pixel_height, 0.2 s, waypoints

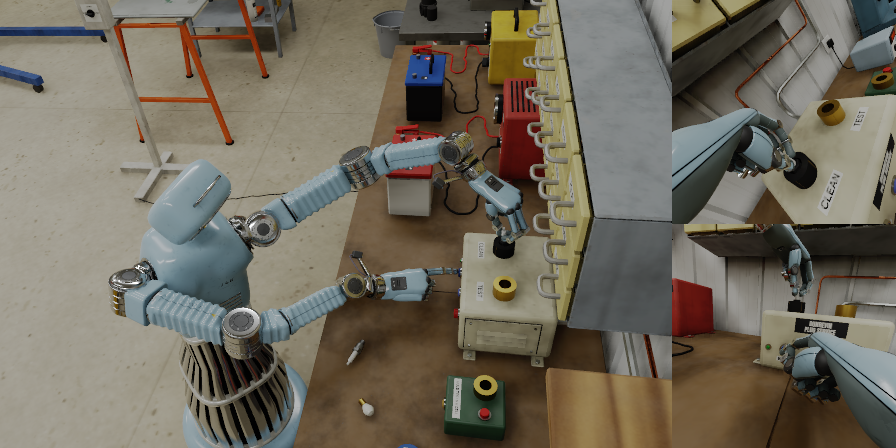R 123 1246 1122, 27 79 55, 96 -24 -13, 0, tips 34 119 86, 32 167 127, 6 62 69, -10 58 62, -21 57 57. L 312 1070 1103, 1 100 -1, -73 1 68, 1, tips 16 -77 126, 25 -95 127, 6 -93 126, -10 -64 58, -22 -62 51. Camera 1283, -7 67 74, 100 10 0

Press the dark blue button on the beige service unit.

R427280038500501500500t500500500i501512492m500500500r500500500l501500500 L504233209501500501499t501491497i498509496m500503500r500500500l501500501
